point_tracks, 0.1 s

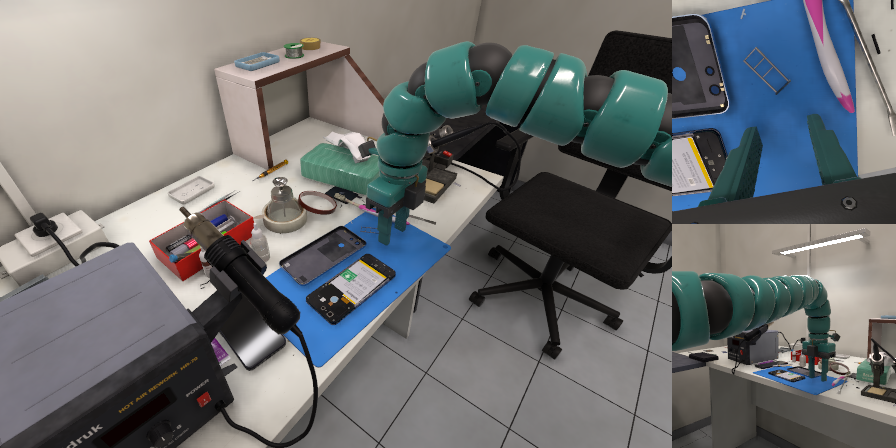R 105 12 679, 2 77 64, 67 -48 56, 40. Camera 472, -2 -77 -64
0: (397.5, 174.2, 0.602)
1: (381.8, 238.0, 0.662)
2: (401.0, 221.9, 0.696)

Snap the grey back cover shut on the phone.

0: (397.7, 174.9, 0.602)
1: (382.0, 238.6, 0.662)
2: (401.2, 222.6, 0.696)
